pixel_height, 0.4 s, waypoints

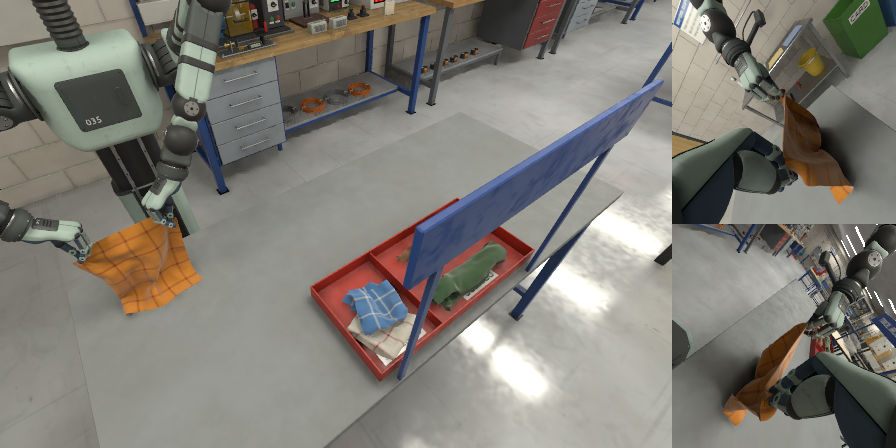R -569 580 477, 3 100 -5, 90 0 43, 0, tips 11 35 104, 18 43 106, 2 40 106, -11 38 102. L -409 576 572, 3 100 -5, 62 2 78, 0, tips 11 -37 104, 18 -39 104, 3 -37 105, -11 -38 102. Base. Camera 770, -1 72 69, 100 1 0

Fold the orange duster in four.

R080243219498503498500t505528485i498482491m503492495r500500500 L169209221498502498500t505475486i497515491m502507496r500499500 B500500500
